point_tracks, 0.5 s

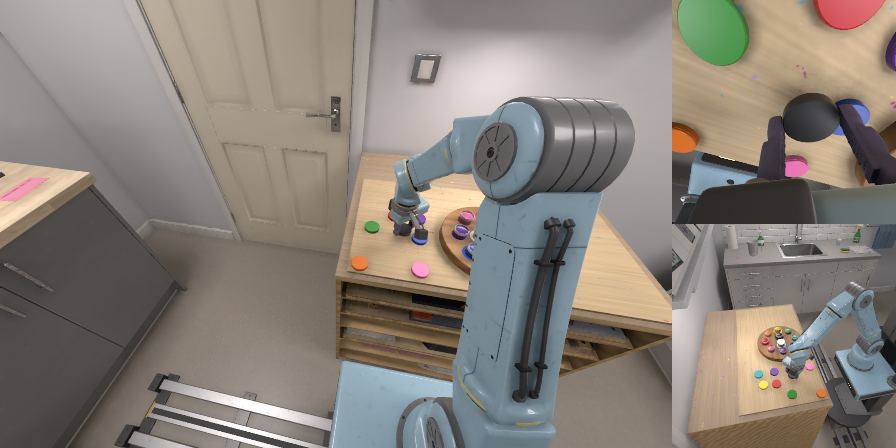R 181 19 709, 1 68 73, 87 -36 33, 45. Base. Camera 583, 0 -69 -73
0: (405.5, 198.4, 0.622)
1: (388.0, 233.7, 0.698)
2: (405.7, 225.5, 0.720)
base: (0.000, 0.000, 0.000)

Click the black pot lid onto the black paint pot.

0: (457.9, 191.0, 0.584)
1: (434.6, 228.6, 0.662)
2: (449.4, 221.3, 0.681)
